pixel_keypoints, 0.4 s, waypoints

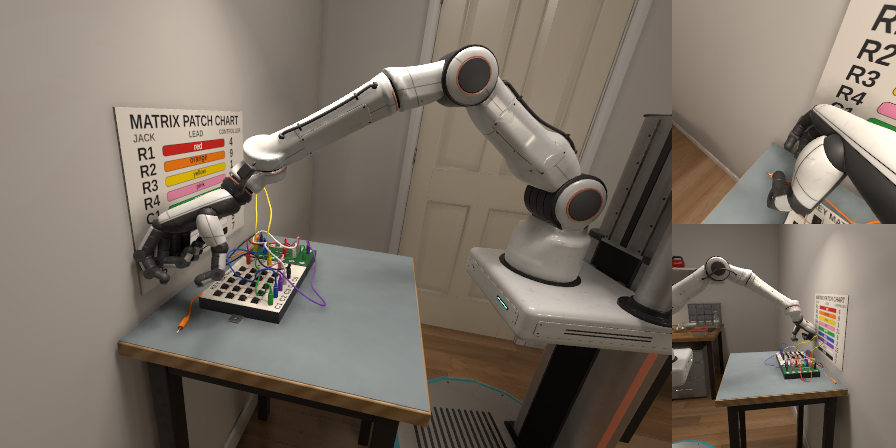R -287 113 565, -6 99 -8, -99 -7 -11, 26, tips 23 31 158, 24 96 157, 9 62 106, -14 57 93, -31 55 84. Base. Camera 413, 9 -94 -34

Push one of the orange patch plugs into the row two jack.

R350515519354610517337609520t501511496i500491500m501501500r500500500l500500500 B500500500
